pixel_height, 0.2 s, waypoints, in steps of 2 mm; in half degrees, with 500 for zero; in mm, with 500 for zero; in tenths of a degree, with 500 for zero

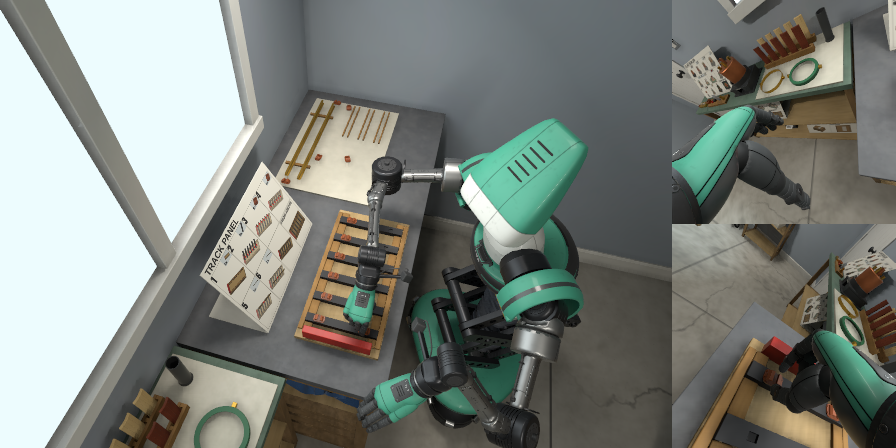R 77 1185 532, 1 100 -5, -30 -4 -95, 10, tips 15 29 124, 16 63 125, 7 45 63, -10 43 56, -22 42 51. L 110 1020 278, -1 100 1, 95 1 30, 96, tips 15 12 123, 21 -106 124, 4 -106 125, -13 -107 122, -28 -104 102. Base. Camera 2046, 0 80 60, 100 0 0

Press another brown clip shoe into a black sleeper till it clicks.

R362316443500503500501t500500500i500501500m500499505r500498504l500497504 L386402513 B500500500
